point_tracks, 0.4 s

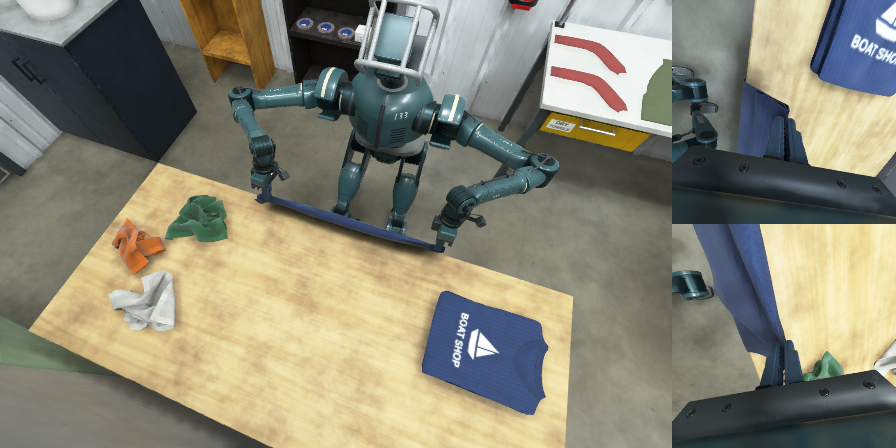R -242 -100 1179, -6 67 74, -33 68 -65, 4. L 330 71 1067, -7 67 74, -34 69 -64, 3. Base. Camera 1936, -3 -47 -88
0: (263.4, 168.1, 1.090)
1: (268.3, 192.8, 1.186)
2: (265.1, 197.1, 1.171)
10: (449.6, 220.0, 0.977)
11: (437.0, 247.8, 1.059)
12: (438.1, 242.5, 1.074)
base: (0.000, 0.000, 0.000)

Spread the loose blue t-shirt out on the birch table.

0: (263.3, 168.1, 1.090)
1: (268.1, 192.8, 1.186)
2: (265.0, 197.0, 1.171)
10: (449.6, 220.0, 0.977)
11: (437.2, 247.4, 1.060)
12: (438.1, 242.9, 1.073)
base: (0.109, -0.001, 0.002)
